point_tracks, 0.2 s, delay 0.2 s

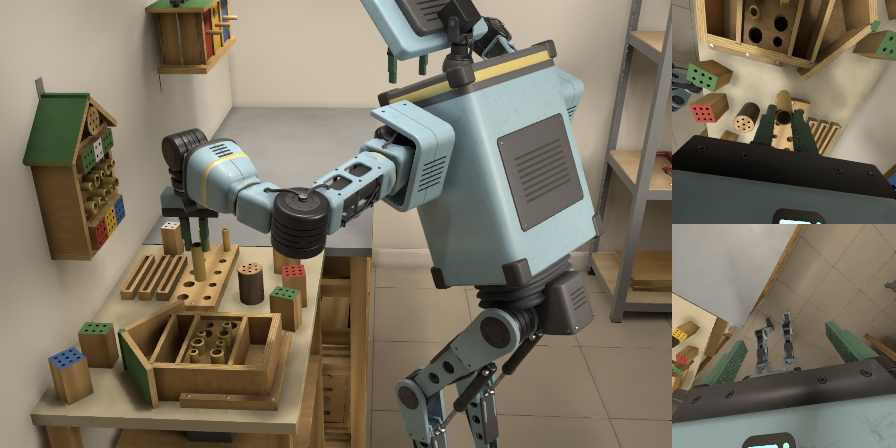R 195 -405 1889, 1 89 45, 73 -31 61, 110. L -286 42 1432, 1 89 46, -100 -2 6, 23. Base. Camera 1665, -1 -89 -45
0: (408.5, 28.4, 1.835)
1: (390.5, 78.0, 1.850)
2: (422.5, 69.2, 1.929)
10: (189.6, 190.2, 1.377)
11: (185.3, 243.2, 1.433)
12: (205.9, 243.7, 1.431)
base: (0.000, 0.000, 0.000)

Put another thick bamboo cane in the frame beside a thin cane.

0: (408.5, 29.0, 1.836)
1: (390.5, 78.6, 1.851)
2: (422.5, 69.7, 1.930)
10: (191.3, 215.1, 1.296)
11: (192.3, 270.7, 1.350)
12: (203.1, 270.9, 1.349)
